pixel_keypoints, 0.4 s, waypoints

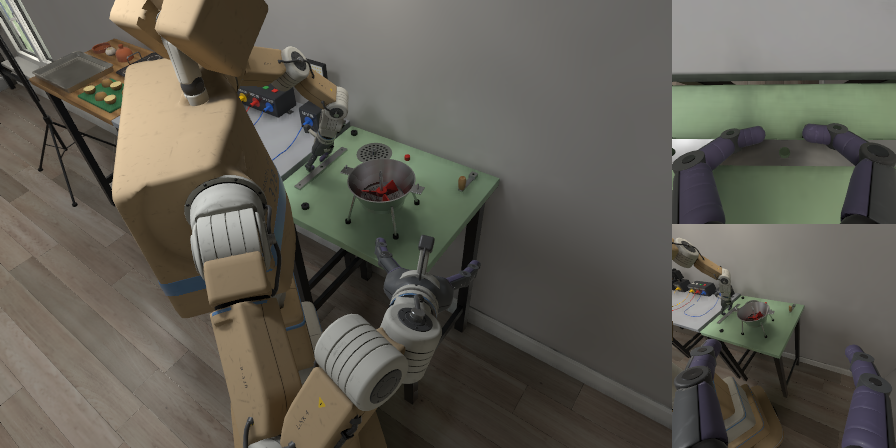R 141 49 757, 27 -36 89, 95 22 -20, 126, tips 0 -74 146, 0 74 147. L -68 -206 1696, -23 49 84, 60 -61 52, 34, tips 0 26 130, 0 -25 131. Base. Camera 1046, -10 -70 -70

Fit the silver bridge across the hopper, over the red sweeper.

R580601500544530500636563500 L487368497482400493477412493t500500500i500500500 B500500500
